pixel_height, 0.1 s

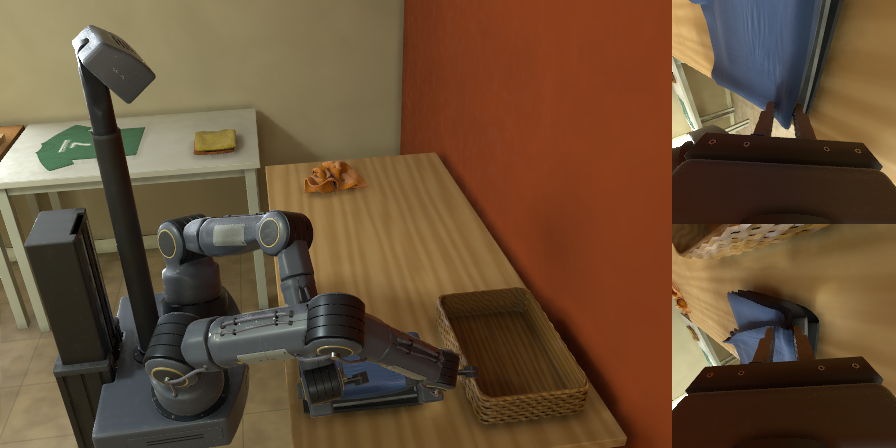R 161 1052 1084, -10 75 65, 11 66 -74, 26. L -70 1052 1050, -9 75 65, 11 66 -74, 26. Base. Camera 1111, -1 50 86, 100 3 0

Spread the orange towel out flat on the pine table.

R418381061 L316394060 B500500500
